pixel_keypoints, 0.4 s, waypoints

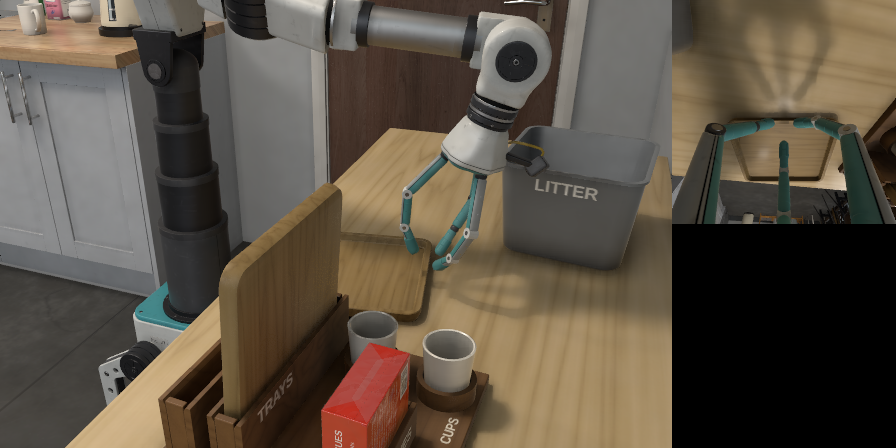R 135 40 923, -28 83 48, -65 21 -73, 34, tips 0 -23 200, 20 11 200, -21 12 200. Base. Camera 497, -1 -90 -44

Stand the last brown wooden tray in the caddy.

R625464518605562518583579515t500500500i499500499m500501500 B500501500
